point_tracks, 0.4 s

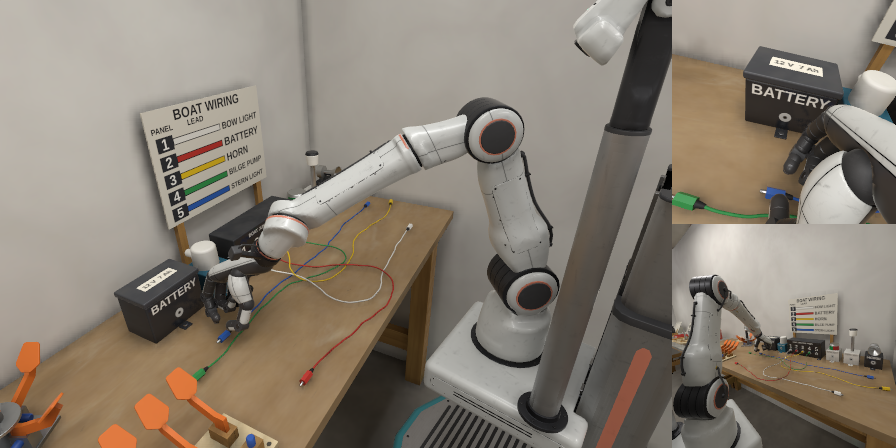R -249 228 899, -14 98 12, -78 -19 59, 15, tips 24 41 155, 24 93 157, 9 62 105, -14 57 94, -31 56 85. Base. Camera 1459, -3 -89 -46
0: (228.8, 273.5, 0.885)
1: (227.8, 328.6, 0.889)
2: (217.9, 323.2, 0.910)
3: (0.024, 0.041, 0.155)
4: (0.024, 0.093, 0.157)
5: (0.009, 0.062, 0.105)
6: (-0.014, 0.057, 0.094)
7: (-0.031, 0.056, 0.085)
base: (0.000, 0.000, 0.000)

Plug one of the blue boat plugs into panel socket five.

0: (230.2, 285.2, 0.897)
1: (227.6, 338.7, 0.904)
2: (220.7, 334.7, 0.919)
3: (0.024, 0.048, 0.155)
4: (0.025, 0.086, 0.157)
7: (-0.030, 0.056, 0.085)
